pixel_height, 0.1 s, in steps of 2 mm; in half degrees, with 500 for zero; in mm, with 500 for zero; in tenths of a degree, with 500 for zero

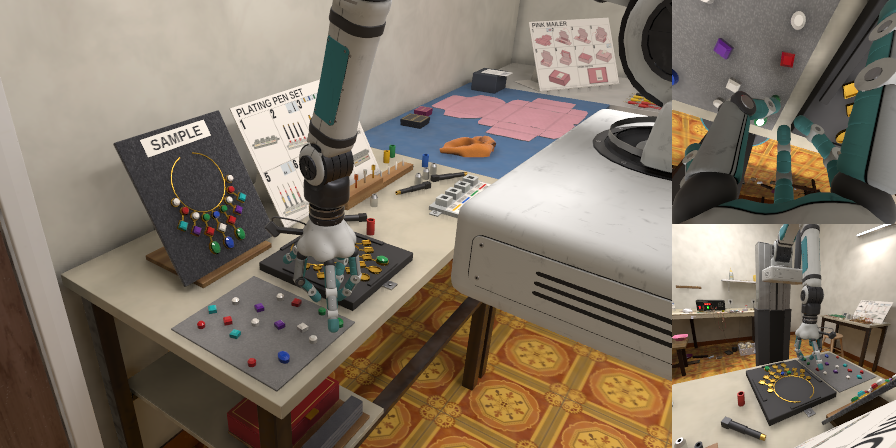R -14 585 835, 0 100 0, 92 0 40, 25, tips 0 -21 147, 113 -37 129, 13 17 146, -12 17 147, -112 -36 129. Base. Camera 1371, 0 47 88, 100 0 0

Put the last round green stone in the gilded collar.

R322300387500500501501t500500501i500500500m500500500r500499500l500500500 B500500500
